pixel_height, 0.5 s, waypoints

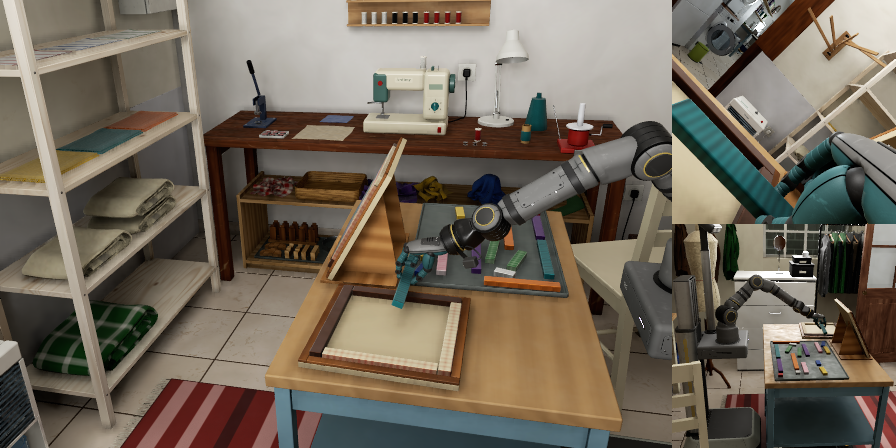R 136 629 1137, -35 93 9, -90 -36 24, 10, tips 13 23 104, 13 54 105, 6 38 53. Base. Camera 702, -1 40 92, 100 3 0

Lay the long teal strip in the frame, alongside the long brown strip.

R404278072501500501490t501512497i502487496m500500500 B500500500
